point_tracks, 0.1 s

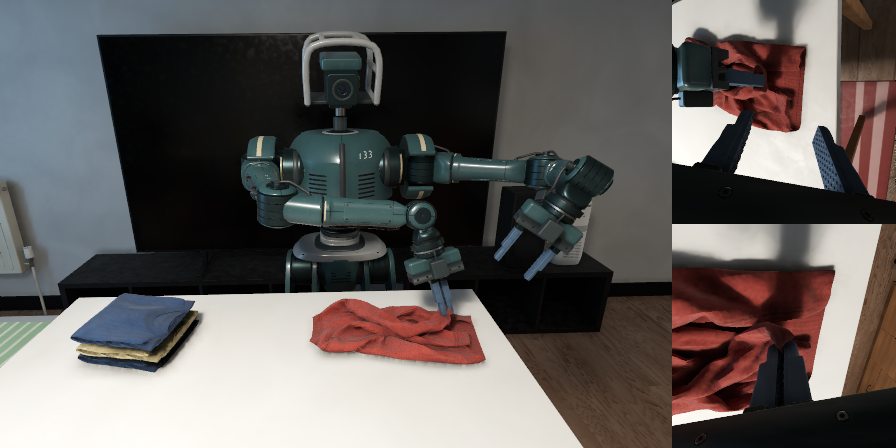R 235 180 886, 29 95 7, 95 -29 7, 3. L 357 80 824, -49 80 35, 82 56 -11, 58. Base. Camera 1373, -1 -94 -33
0: (429.4, 253.8, 0.877)
1: (439.5, 308.5, 0.885)
2: (449.7, 305.2, 0.886)
10: (554.8, 214.6, 0.782)
11: (531.1, 274.1, 0.820)
12: (496.9, 251.7, 0.829)
base: (0.000, 0.000, 0.000)

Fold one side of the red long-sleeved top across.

0: (430.0, 258.5, 0.883)
1: (440.6, 312.5, 0.892)
2: (449.9, 309.6, 0.892)
10: (554.8, 214.7, 0.782)
11: (531.1, 274.1, 0.820)
12: (496.9, 251.7, 0.829)
